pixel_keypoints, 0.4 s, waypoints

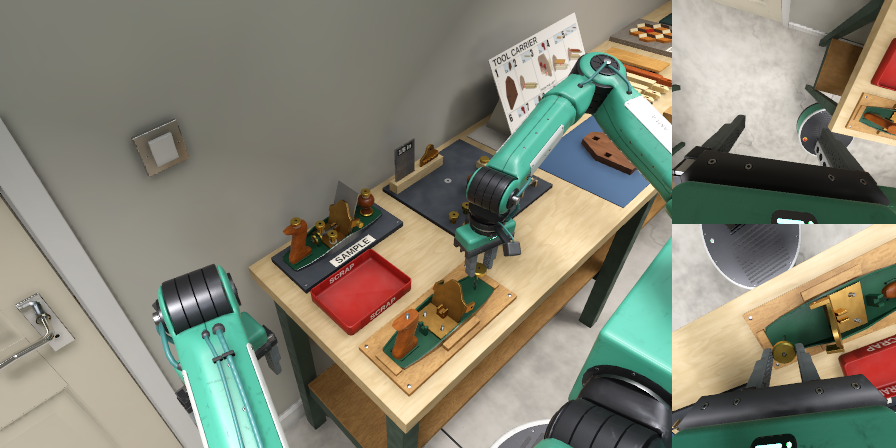R 300 89 1032, 9 72 69, -90 35 -25, 34. L -134 238 691, 9 72 69, 72 -52 46, 110. Base. Camera 894, -9 -72 -69

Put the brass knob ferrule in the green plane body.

R647503505645561500636567509 L383680500440705500366800500 B500500500
